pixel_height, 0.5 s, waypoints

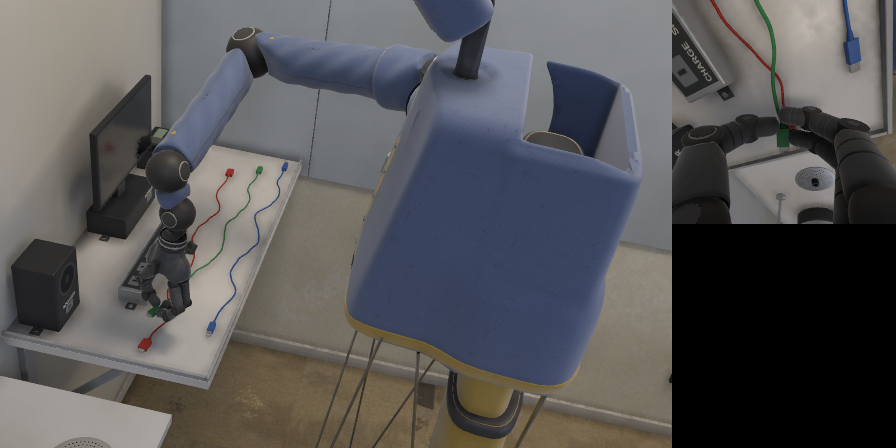R -245 1223 1348, -13 99 -6, 80 6 -60, 4, tips 0 -17 159, 15 3 159, -15 16 160. Base. Camera 1289, 7 57 82, 99 -13 0

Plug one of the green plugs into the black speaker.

R143305076497544504496t500523485i500484489m500479489 B500501500
